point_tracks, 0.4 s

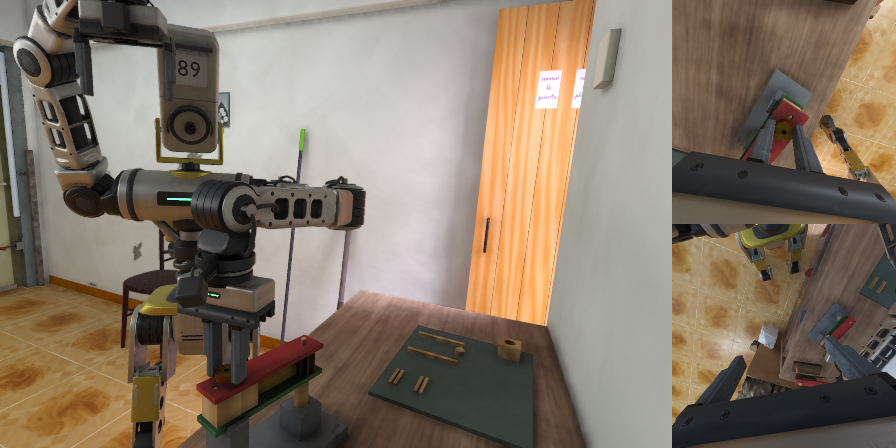R -332 -214 575, -5 99 16, 99 2 16, 110. L -140 184 460, -5 99 16, -94 -10 32, 26. Base. Camera 1311, 5 -99 -17
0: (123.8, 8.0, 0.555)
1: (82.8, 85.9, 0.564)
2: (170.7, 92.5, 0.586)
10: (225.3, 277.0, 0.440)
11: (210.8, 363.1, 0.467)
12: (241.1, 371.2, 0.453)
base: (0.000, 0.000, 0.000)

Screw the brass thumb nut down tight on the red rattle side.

0: (123.9, 8.0, 0.555)
1: (82.9, 86.0, 0.564)
2: (170.7, 92.5, 0.586)
10: (225.2, 277.0, 0.440)
11: (203.4, 366.0, 0.460)
12: (247.8, 368.1, 0.460)
